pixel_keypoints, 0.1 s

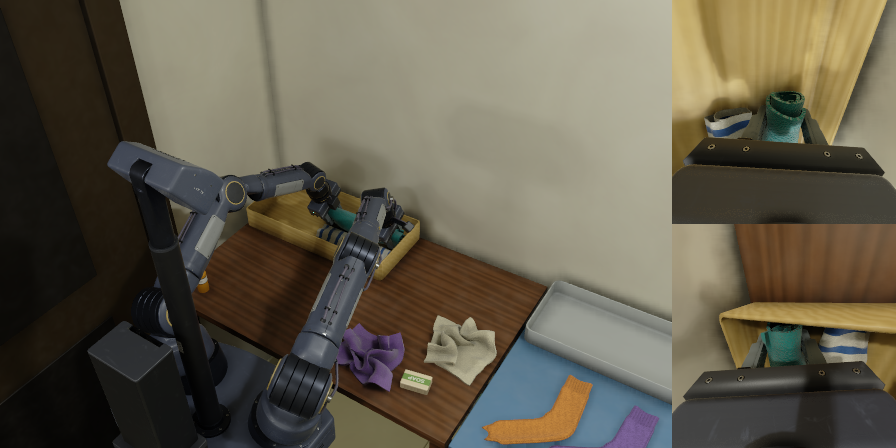R 176 41 2072, 30 46 83, -49 83 -28, 45. L -7 -31 2179, 29 47 83, 49 -82 29, 47. Base. Camera 1376, -5 -78 -63

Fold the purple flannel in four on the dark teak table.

R548490498564502499552535497 L485453498503467499490498497 B500500500
